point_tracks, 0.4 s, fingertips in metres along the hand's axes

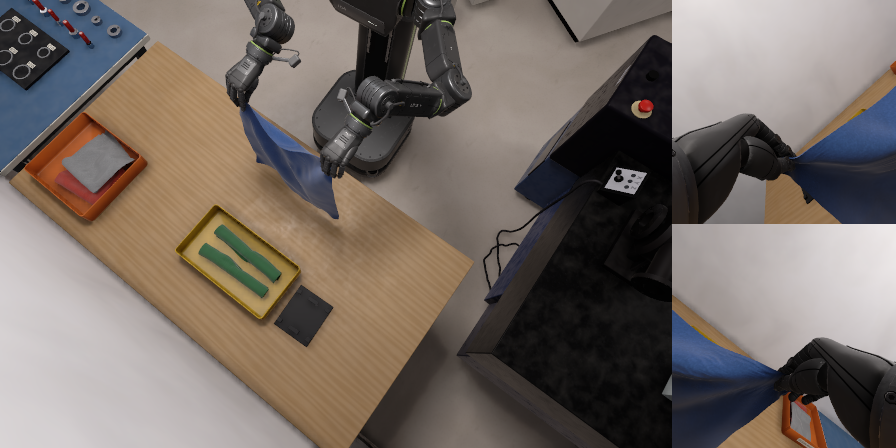R -229 -296 1037, -24 54 81, -60 57 -56, 0, tips 13 40 104, 19 46 107, 3 40 106, -11 38 102, -23 40 92. L -21 -129 985, -24 54 81, 60 -57 56, 0, tips 12 -36 104, 19 -42 105, 3 -38 106, -11 -38 102, -24 -40 92. Base. Camera 2095, 0 -28 -96
0: (245.9, 62.7, 0.940)
1: (245.6, 102.0, 1.042)
2: (239.7, 105.3, 1.031)
3 thumb: (0.013, 0.040, 0.104)
4 index: (0.019, 0.046, 0.107)
5 middle: (0.003, 0.040, 0.106)
6 ring: (-0.011, 0.038, 0.102)
7 little: (-0.023, 0.040, 0.092)
10: (338.4, 131.6, 0.888)
11: (328.6, 165.9, 0.991)
12: (323.3, 170.1, 0.980)
13 thumb: (0.012, -0.036, 0.104)
14 index: (0.019, -0.042, 0.105)
15 middle: (0.003, -0.038, 0.106)
16 ring: (-0.011, -0.038, 0.102)
17 little: (-0.024, -0.040, 0.092)
base: (0.000, 0.000, 0.000)

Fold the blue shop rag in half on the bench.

0: (245.9, 62.6, 0.939)
1: (245.6, 101.9, 1.042)
2: (239.8, 105.3, 1.031)
3 thumb: (0.019, 0.079, 0.079)
4 index: (0.015, 0.019, 0.093)
5 middle: (0.005, 0.028, 0.099)
7 little: (-0.024, 0.040, 0.092)
13 thumb: (0.018, -0.072, 0.080)
14 index: (0.014, -0.018, 0.092)
15 middle: (0.005, -0.027, 0.099)
16 ring: (-0.011, -0.039, 0.102)
17 little: (-0.023, -0.040, 0.092)
